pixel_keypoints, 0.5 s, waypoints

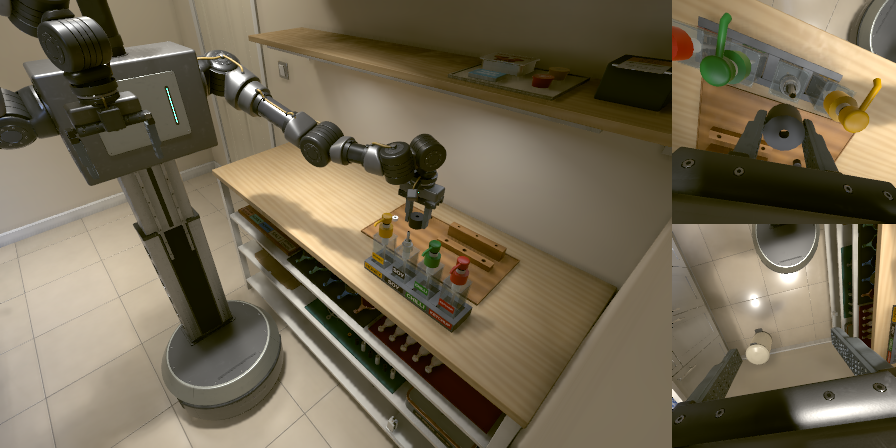R -412 -123 680, 2 79 61, 75 -42 51, 110. L 227 -10 969, 2 79 61, -75 -39 54, 42. Base. Camera 819, -2 -79 -61

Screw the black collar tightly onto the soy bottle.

R266314500 L580443491566494486584503497 B500500500
